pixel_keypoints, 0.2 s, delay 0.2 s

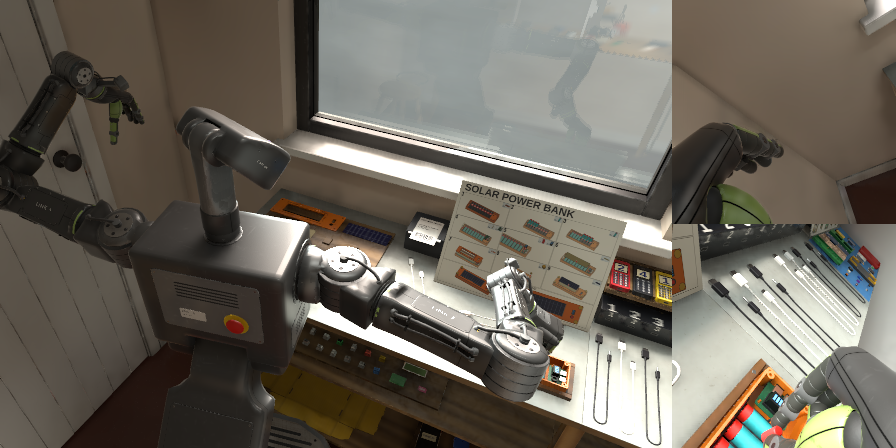R 473 289 1158, 3 79 61, 97 13 -21, 0, tips 15 37 124, 16 56 126, 6 45 64, -10 42 57, -22 41 52. L -544 -245 1279, -2 79 62, -24 59 -77, 96, tips 15 12 123, 21 -106 124, 4 -106 125, -13 -107 122, -28 -104 102. Base. Camera 1006, 3 -79 -62

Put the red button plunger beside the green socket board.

R736663477718713479727716477t501509497i501492497m500500500r500499500l500500500 L280292500 B500500500
